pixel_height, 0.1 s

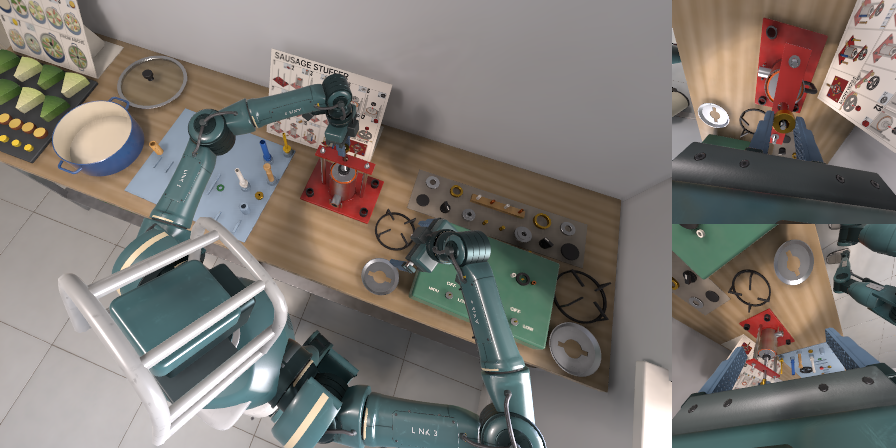R 191 755 238, -27 91 33, -62 10 -78, 110. L 37 808 546, 12 99 -5, 37 0 93, 28. Base. Camera 1081, 2 93 36, 100 -2 0

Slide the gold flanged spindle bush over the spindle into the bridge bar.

R409243326 L344147269502500504472 B500500500
